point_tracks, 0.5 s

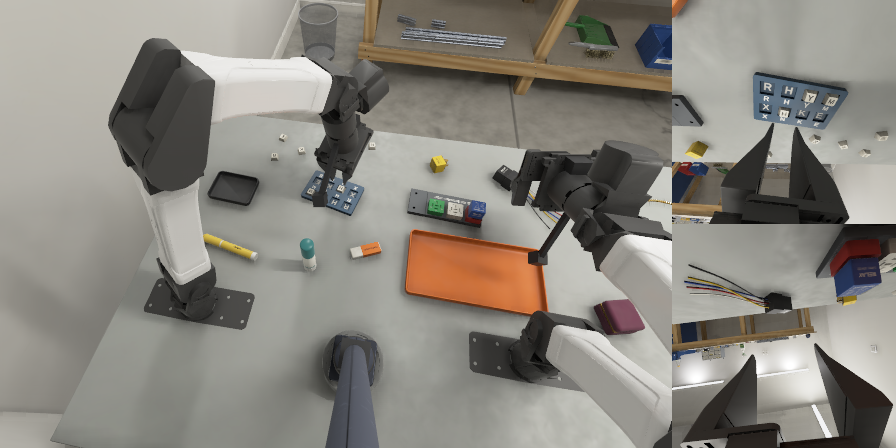R 378 -71 647, 7 -53 85, -100 -2 7, 75. L 6 -96 721, 12 26 96, -90 -38 22, 26. Camera 629, 0 -51 -86
0: (565.4, 218.1, 0.545)
1: (559.6, 186.0, 0.644)
2: (507.8, 185.3, 0.650)
10: (330.3, 151.9, 0.606)
11: (328.3, 174.1, 0.726)
12: (347.8, 181.7, 0.716)

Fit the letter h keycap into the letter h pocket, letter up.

10: (332.7, 160.4, 0.632)
11: (330.3, 179.5, 0.752)
12: (349.3, 186.8, 0.743)
